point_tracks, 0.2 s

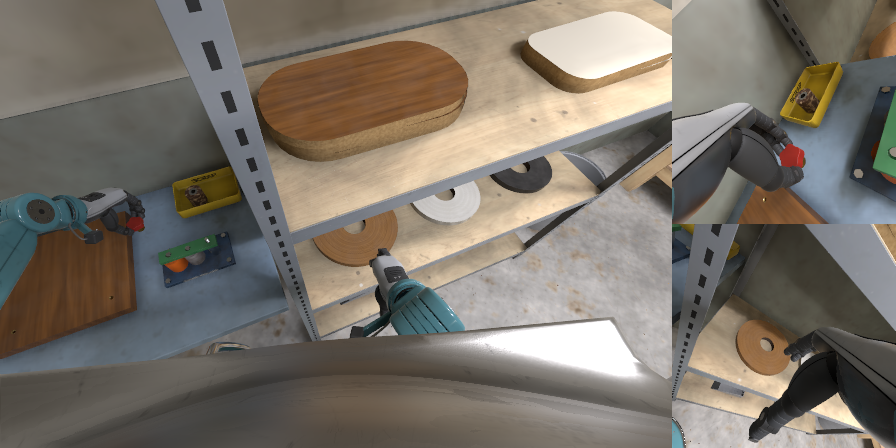R 88 131 587, 0 50 87, -9 -86 49, 96, tips 15 -12 123, 21 106 124, 4 106 125. L -479 -4 698, 0 49 87, -13 86 -49, 28, tips 15 -24 124, 21 -68 126, 4 -65 125. Base. Camera 702, 0 -50 -87
0: (388.6, 266.7, 0.483)
1: (384.0, 318.7, 0.558)
2: (374.5, 261.7, 0.616)
3: (0.015, -0.012, 0.123)
4: (0.021, 0.106, 0.124)
5: (0.004, 0.106, 0.125)
10: (97.1, 191.4, 0.594)
11: (127.7, 230.0, 0.686)
12: (137.1, 212.5, 0.710)
13: (0.015, -0.024, 0.124)
14: (0.021, -0.068, 0.126)
15: (0.004, -0.065, 0.125)
base: (0.000, 0.000, 0.000)

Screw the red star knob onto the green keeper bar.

0: (388.5, 266.6, 0.483)
1: (384.0, 318.6, 0.559)
2: (374.5, 261.7, 0.616)
10: (97.6, 184.2, 0.566)
11: (131.3, 222.9, 0.662)
12: (137.1, 210.6, 0.678)
13: (0.017, -0.049, 0.116)
14: (0.020, -0.050, 0.120)
15: (0.004, -0.057, 0.122)
